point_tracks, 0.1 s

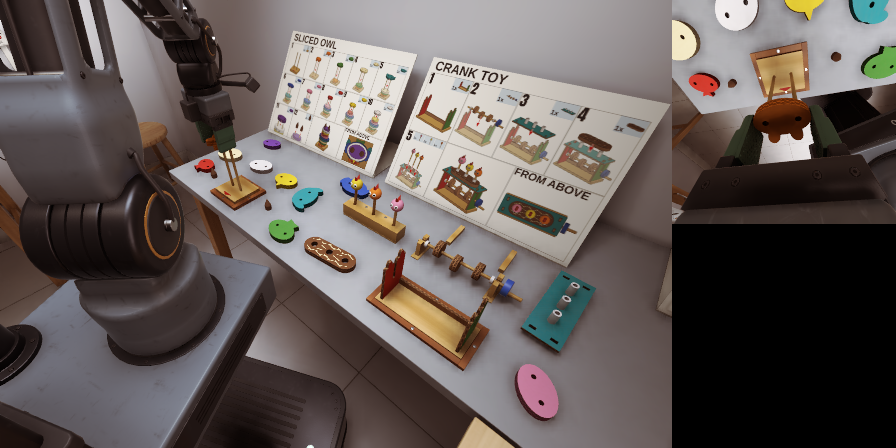R -255 -182 700, 2 75 66, 73 44 -52, 59. Base. Camera 1227, -2 -75 -67
0: (200.5, 80.5, 0.621)
1: (207.0, 132.9, 0.721)
2: (226.9, 144.2, 0.680)
base: (0.000, 0.000, 0.000)

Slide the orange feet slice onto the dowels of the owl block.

0: (208.5, 86.0, 0.637)
1: (209.9, 138.3, 0.730)
2: (228.8, 149.2, 0.690)
